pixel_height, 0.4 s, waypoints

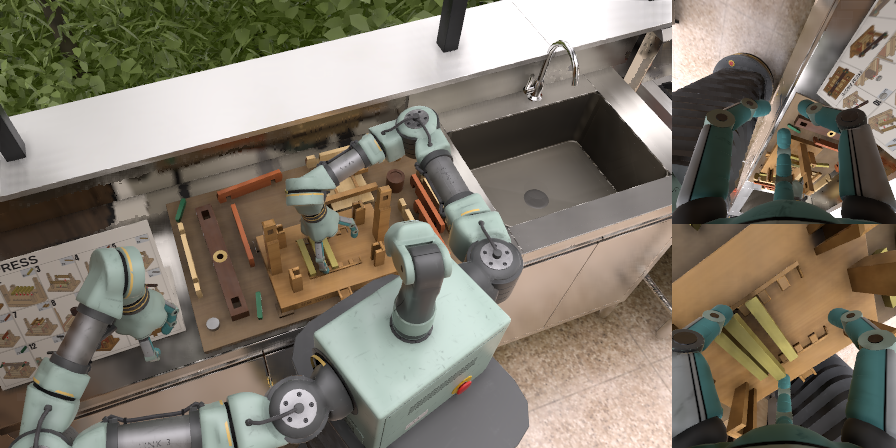R -11 1266 823, 23 97 7, 75 -12 -65, 118, tips 0 -70 147, 54 31 148, -60 35 147. L -335 1046 471, 0 100 0, -96 0 27, 36, tips 0 27 147, 22 -13 147, -22 -13 146. Base. Camera 1352, 0 82 57, 100 0 0

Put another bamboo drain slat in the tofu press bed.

R330242085500500500485t500504501i500500500m503495501 L153337306500500500499t500500500i500500500m500500500 B500500501
